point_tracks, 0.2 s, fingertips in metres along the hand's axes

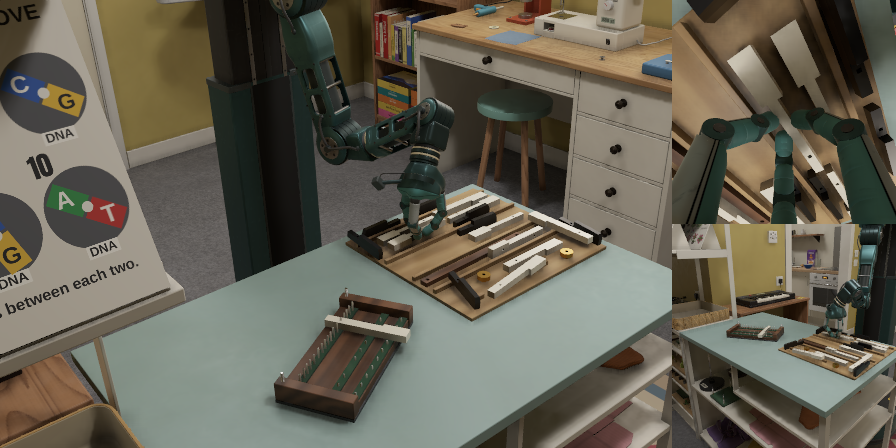R 179 13 1657, 2 86 50, 40 -47 79, 13, tips 0 -14 152, 14 8 152, -11 7 152. Base. Camera 836, -6 -88 -47
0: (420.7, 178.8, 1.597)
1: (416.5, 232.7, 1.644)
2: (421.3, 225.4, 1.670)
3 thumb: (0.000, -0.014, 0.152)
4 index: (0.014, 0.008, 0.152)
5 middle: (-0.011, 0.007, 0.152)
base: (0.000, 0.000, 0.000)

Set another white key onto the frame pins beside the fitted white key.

0: (420.7, 170.7, 1.588)
1: (417.3, 223.8, 1.641)
2: (420.3, 219.3, 1.656)
3 thumb: (0.000, -0.012, 0.151)
4 index: (0.008, 0.005, 0.150)
5 middle: (-0.008, 0.004, 0.150)
